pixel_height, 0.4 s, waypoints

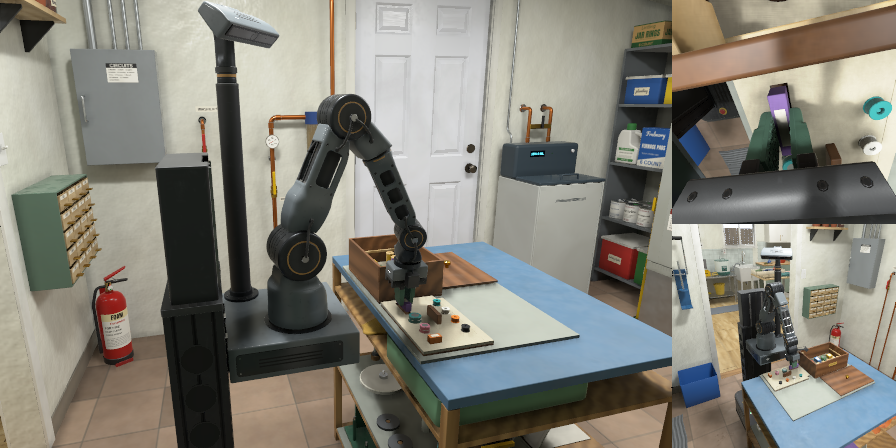R 177 508 1116, -3 99 13, 96 -1 26, 15. Base. Camera 561, 0 26 96, 100 1 0

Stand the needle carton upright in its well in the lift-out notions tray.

R403300043501500501485 B500500500
